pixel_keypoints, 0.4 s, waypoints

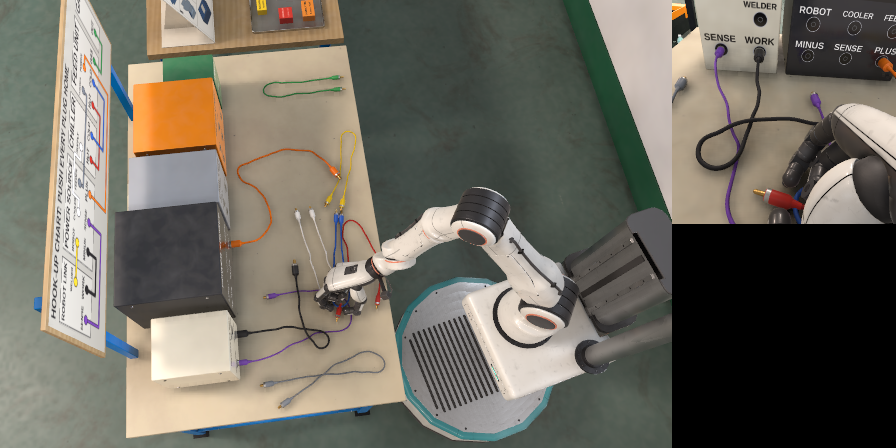R 6 263 1711, -12 76 64, -98 -20 5, 13, tips 24 42 155, 25 91 157, 9 62 105, -14 57 94, -30 55 84. Base. Camera 1683, 3 -38 -93

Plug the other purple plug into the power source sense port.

R506586501505630499498628499t500500500i499499499m500501501r500500499l500501499 B500501500
